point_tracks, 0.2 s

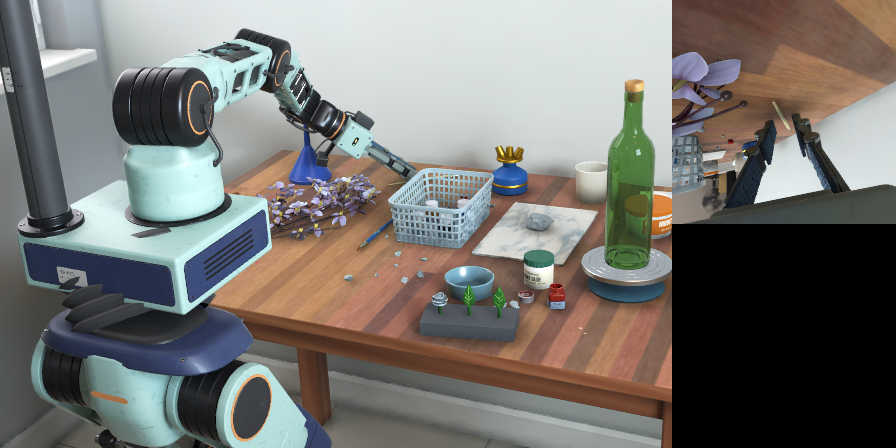R 152 -112 2125, 80 47 36, -20 -36 91, 30. Base. Camera 745, -7 -92 -38
0: (361.7, 141.7, 2.082)
1: (409.7, 173.9, 2.103)
2: (403.4, 166.6, 2.148)
base: (0.000, 0.000, 0.000)

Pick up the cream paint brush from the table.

0: (363.6, 144.0, 2.084)
1: (411.5, 176.0, 2.105)
2: (405.1, 168.6, 2.151)
